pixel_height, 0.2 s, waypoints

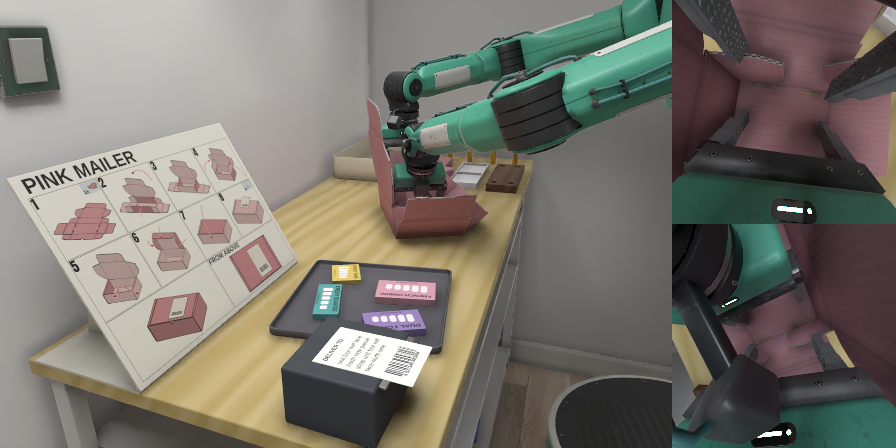R 163 322 1233, 5 100 1, -98 5 20, 80. L 176 389 1185, -2 87 49, 100 0 4, 100. Base. Camera 407, -1 34 94, 100 4 0

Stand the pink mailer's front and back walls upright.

R407175079499501497499 L414212000498499500500 B500500500
